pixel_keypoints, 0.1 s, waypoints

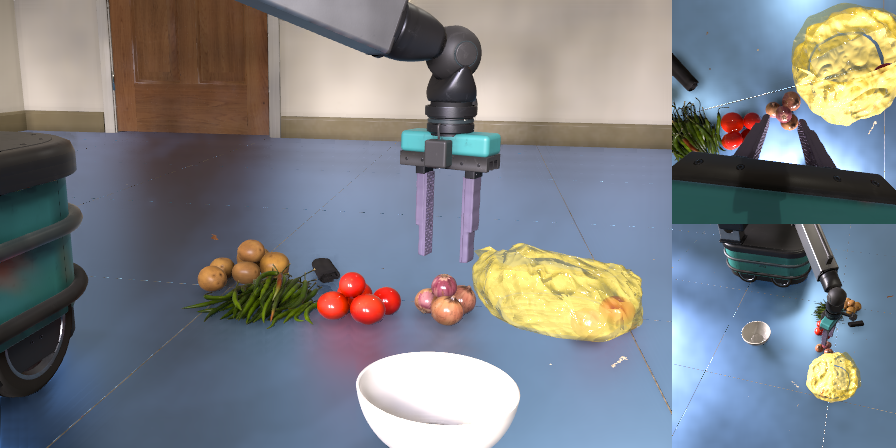R 155 36 975, 0 97 24, 82 13 -56, 53. Camera 362, 0 -97 -23

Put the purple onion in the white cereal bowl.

R611448511585564510630578510
